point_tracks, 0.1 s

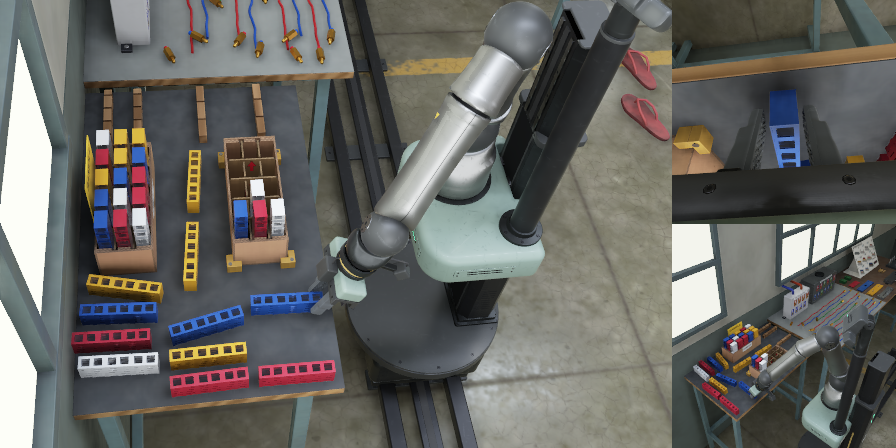R -33 134 1429, -50 54 68, 12 82 -56, 31. Base. Camera 2093, 9 -57 -81
0: (350.9, 264.0, 1.347)
1: (315.0, 285.3, 1.443)
2: (317.9, 310.2, 1.415)
base: (0.000, 0.000, 0.000)

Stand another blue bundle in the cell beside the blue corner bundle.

0: (350.8, 264.6, 1.349)
1: (315.0, 285.9, 1.445)
2: (317.9, 310.8, 1.416)
